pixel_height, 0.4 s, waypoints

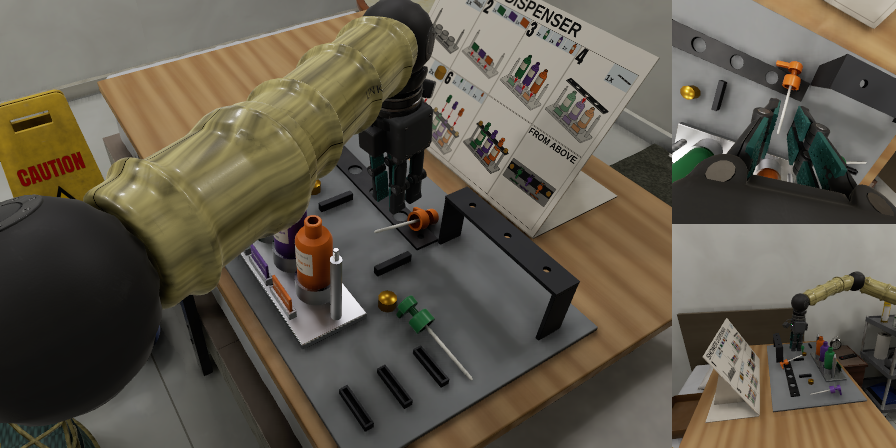R 83 536 634, 8 99 6, 61 0 -80, 22. Camera 653, 0 69 73, 100 0 0

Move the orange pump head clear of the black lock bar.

R398216059502500498500
